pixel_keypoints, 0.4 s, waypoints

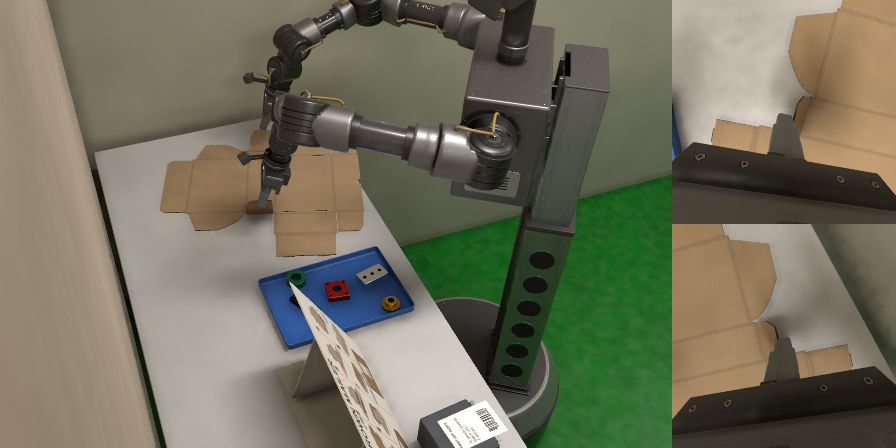R -209 -287 2221, -33 66 67, -3 -72 69, 0. L -191 -56 1973, -32 75 58, -7 -63 77, 0. Base. Camera 1370, 1 -74 -68

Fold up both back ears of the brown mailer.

R438318491427375483427369484 L437401515425441523425453522 B500500500
